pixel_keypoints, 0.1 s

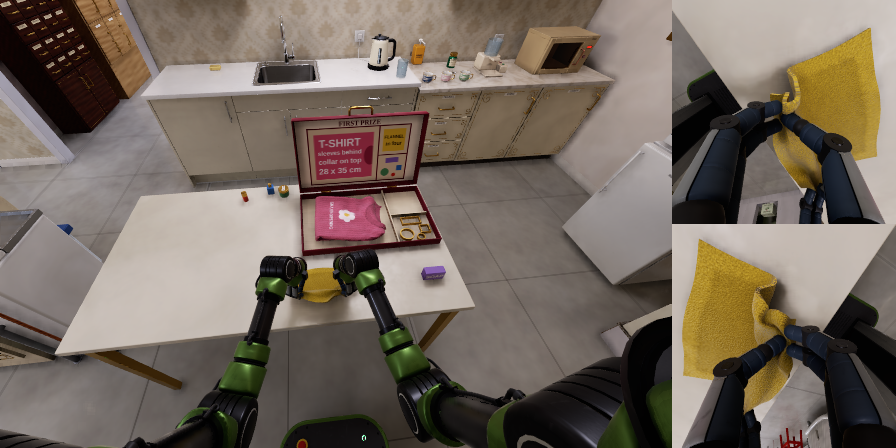R 31 227 932, 0 71 71, 59 57 -57, 0, tips 0 -6 144, 12 9 146, -12 9 146. L -129 235 924, 1 71 71, 41 -65 64, 0, tips 0 5 145, 12 -10 146, -12 -8 147. Base. Head -6 49. Camera 937, 0 -66 -75

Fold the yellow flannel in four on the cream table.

R507556525506585518509591517t500526483i500479489m500481490 L459560526464589518461596517t500471481i500523489m500523487 B500500500
